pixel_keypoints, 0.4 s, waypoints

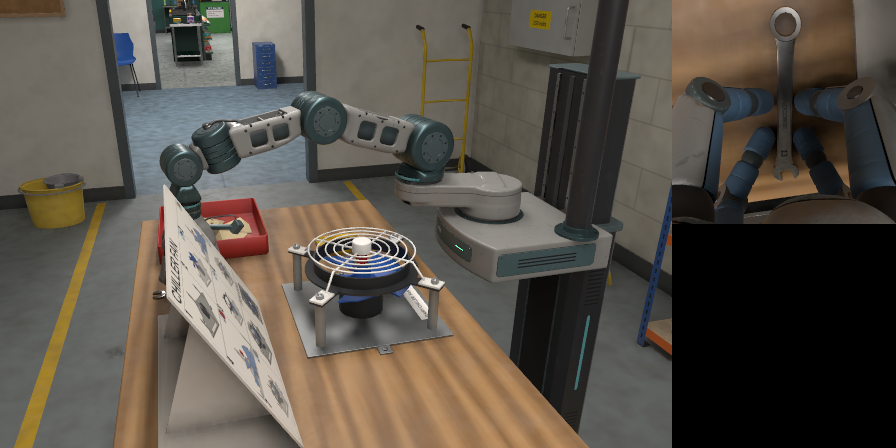R -290 131 1208, 0 92 38, -69 28 -67, 32, tips 0 -26 157, 26 0 157, 0 26 157, -25 0 157. Base. Camera 597, -1 -92 -38

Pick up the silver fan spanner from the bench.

R353517501368591499349602504t500504500i496500500m500496500r504500500 B500500500
